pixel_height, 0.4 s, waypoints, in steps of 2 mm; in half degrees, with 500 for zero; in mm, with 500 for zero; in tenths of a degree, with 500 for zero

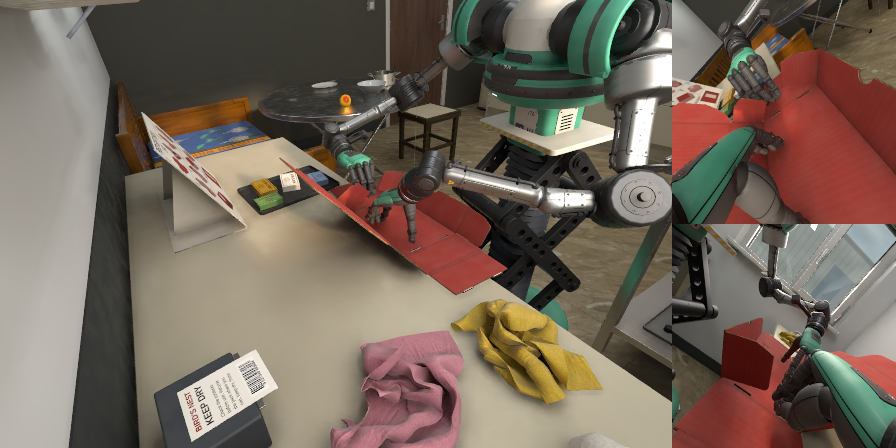R 61 458 871, 24 87 -43, 43 -49 -75, 0, tips 14 39 124, 22 48 125, 4 50 124, -12 51 122, -28 53 110. L 109 482 718, -3 100 2, 55 3 -83, 96, tips 14 10 123, 21 -104 125, 5 -105 125, -13 -107 122, -28 -105 102. Base. Camera 1298, -4 54 84, 100 8 0

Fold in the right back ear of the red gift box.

R371201419500500499500t501503499i500502500m500500500r500500500l500500500 L395231401498500497500t502498500i500498500m497499501r500500500l500500500 B500500500
